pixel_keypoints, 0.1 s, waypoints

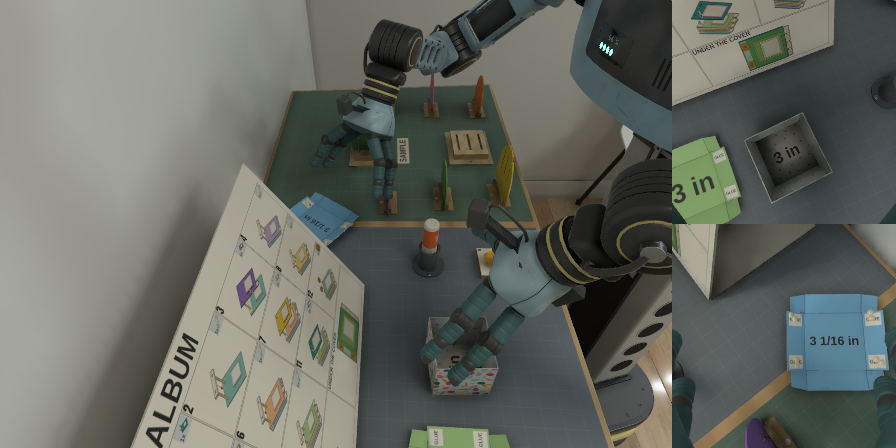R 25 -82 747, -32 90 30, -73 -43 52, 112, tips 19 -71 128, 19 71 128, -19 71 128, -19 -71 129. L 145 86 502, -44 42 79, 46 -65 60, 112, tips 19 94 113, 19 -93 114, -19 -93 114, -19 93 114. Base. Camera 600, -8 -70 -71

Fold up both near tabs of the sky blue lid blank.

R515346581518460583469418577t500499501i500500500m500501500r500500500 L706556500638550500605679500t500500500i500500500m500500500r500500500 B500500500
